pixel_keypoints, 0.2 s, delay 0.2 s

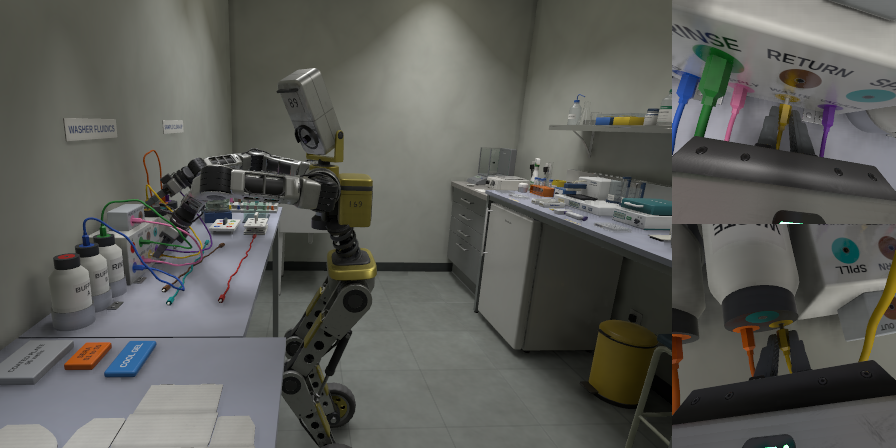R -666 -79 1468, -79 60 -13, 33 23 -92, 16. L -591 96 1366, -60 79 15, -7 -24 97, 16. Base. Camera 489, 3 -97 -24

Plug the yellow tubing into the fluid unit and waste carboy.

R343441501315468497314470506 L341499499322540494320542505 B500500500
